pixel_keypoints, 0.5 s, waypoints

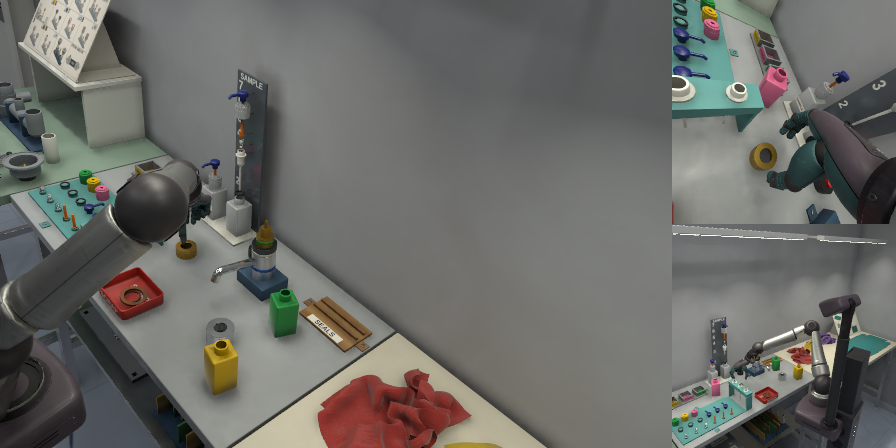R -366 10 1304, -13 82 55, -2 -56 83, 61, tips 15 8 124, 24 84 125, 7 85 125, -10 40 66, -22 39 60. Base. Camera 857, 13 -82 -55

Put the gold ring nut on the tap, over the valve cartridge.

R349464519347539519353510517t500500500i500500500m500500500r500500500l501500500
